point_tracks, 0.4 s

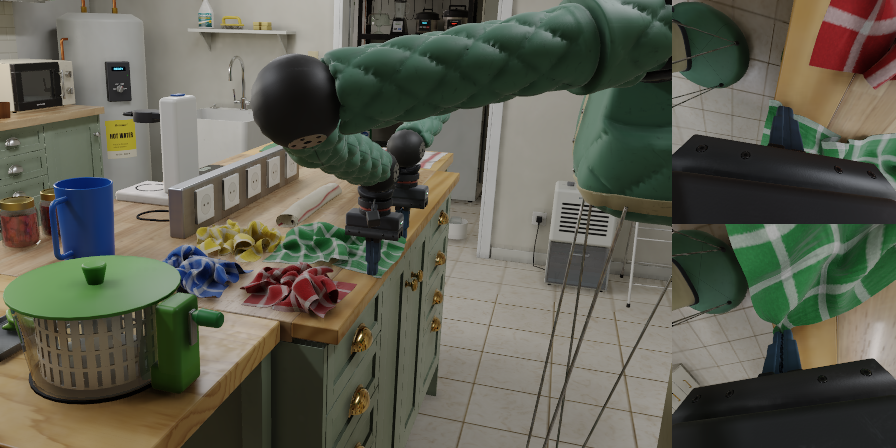R 158 24 1598, -2 96 28, -95 -11 30, 2. L 76 93 1377, -2 96 29, -95 -11 30, 0. Base. Camera 1400, 2 -96 -28
0: (403.0, 184.5, 1.564)
1: (404.9, 233.6, 1.595)
2: (396.2, 232.6, 1.601)
10: (373.8, 212.0, 1.343)
11: (367.0, 266.9, 1.380)
12: (376.2, 268.2, 1.374)
base: (0.000, 0.000, 0.000)

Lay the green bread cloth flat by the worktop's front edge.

0: (405.8, 186.3, 1.563)
1: (407.4, 235.4, 1.593)
2: (399.3, 234.5, 1.599)
10: (378.4, 213.2, 1.339)
11: (371.4, 268.3, 1.376)
12: (380.7, 269.6, 1.370)
